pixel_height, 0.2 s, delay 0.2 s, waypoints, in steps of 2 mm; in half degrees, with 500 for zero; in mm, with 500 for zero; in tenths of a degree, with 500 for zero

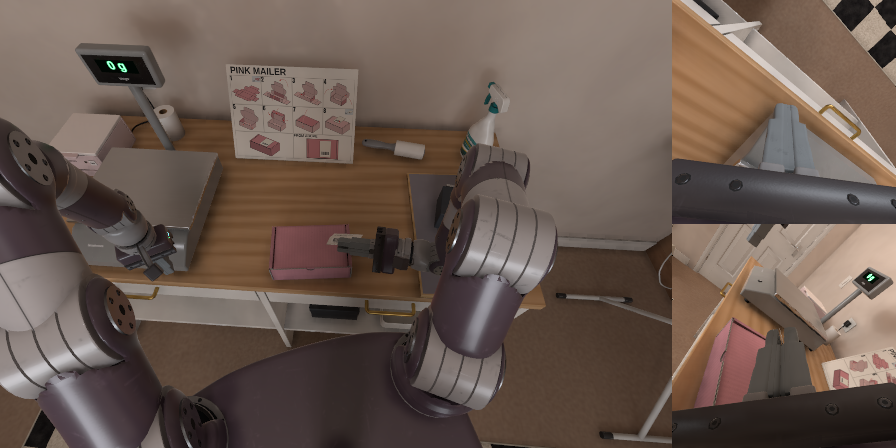R 18 661 371, -98 7 19, 6 -81 58, 4. L -383 674 321, -1 100 2, -90 1 -44, 0. Base. Camera 1674, 0 84 54, 100 0 0

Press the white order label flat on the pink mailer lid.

R334242501500490500496 L184256495500500500500 B500500500
